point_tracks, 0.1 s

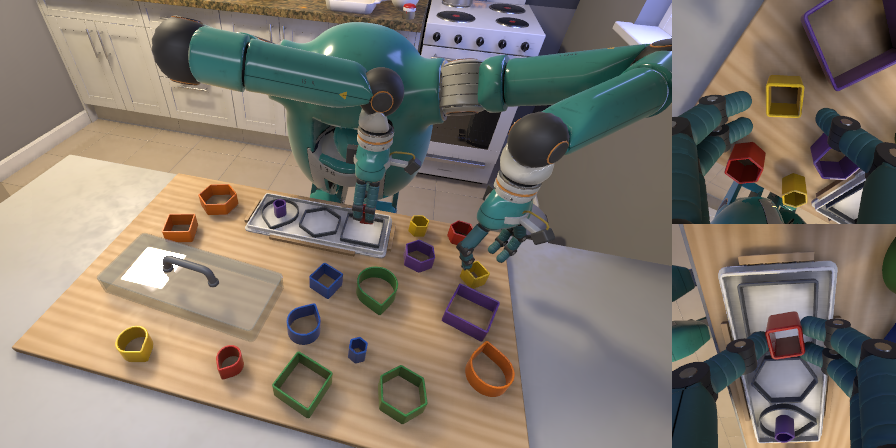R 60 -30 734, -3 73 68, -24 66 -72, 22, tips 0 -19 145, 12 20 146, -12 20 146. L 260 57 660, -3 72 69, -91 26 -32, 50, tips 0 34 145, 12 -33 147, -12 -33 146. Base. Camera 1424, 4 -73 -68
0: (371.9, 155.2, 0.652)
1: (367.7, 201.0, 0.749)
2: (363.8, 214.4, 0.719)
3: (0.000, -0.019, 0.145)
4: (0.012, 0.020, 0.146)
5: (-0.012, 0.020, 0.146)
10: (506.2, 204.1, 0.577)
11: (466.5, 261.5, 0.649)
12: (497.9, 249.9, 0.672)
13: (0.000, 0.034, 0.145)
14: (0.012, -0.033, 0.147)
15: (-0.012, -0.033, 0.146)
base: (0.000, 0.000, 0.000)

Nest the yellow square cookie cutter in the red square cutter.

0: (371.6, 154.3, 0.654)
1: (366.9, 202.4, 0.745)
2: (364.0, 211.0, 0.726)
3: (0.000, -0.015, 0.144)
4: (0.012, 0.016, 0.145)
5: (-0.012, 0.016, 0.145)
10: (506.2, 204.0, 0.578)
11: (466.3, 261.4, 0.649)
12: (497.9, 249.9, 0.672)
